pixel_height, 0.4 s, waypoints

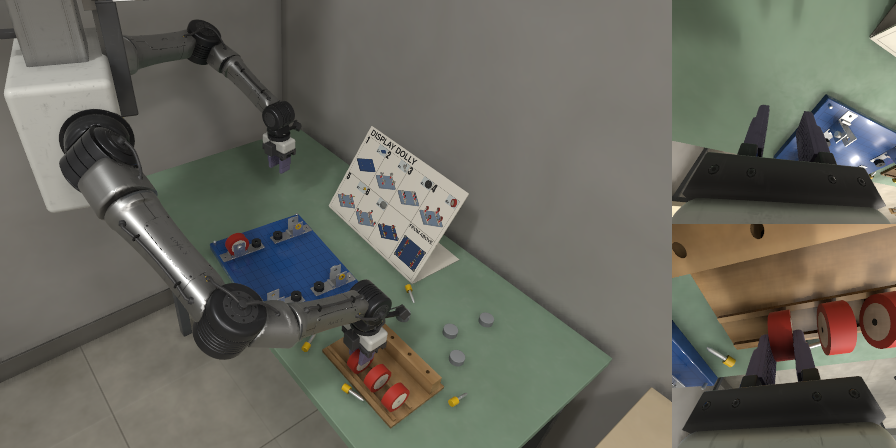R 115 982 730, 0 100 0, 62 0 -79, 24. L -128 903 1379, 0 100 0, 76 0 -65, 36. Base. Camera 1052, 4 63 77, 100 -6 0

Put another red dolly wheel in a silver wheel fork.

R361347084500500500476 L278164149500500500500 B500500500
